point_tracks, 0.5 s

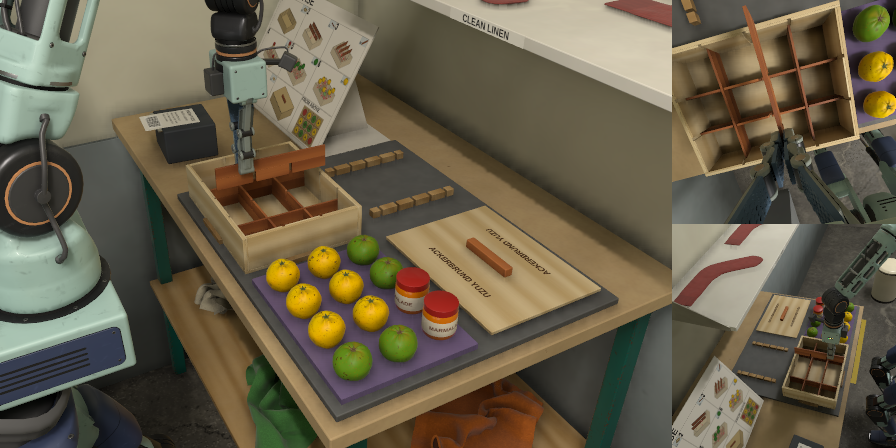R -154 -106 1193, 0 85 52, 48 46 -75, 3. Base. Camera 700, 0 -84 -54
0: (238.3, 92.0, 1.130)
1: (240.5, 157.3, 1.201)
2: (245.7, 162.7, 1.184)
base: (0.000, 0.000, 0.000)

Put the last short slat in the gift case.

0: (233.6, 96.4, 1.150)
1: (236.5, 160.1, 1.222)
2: (241.0, 164.9, 1.207)
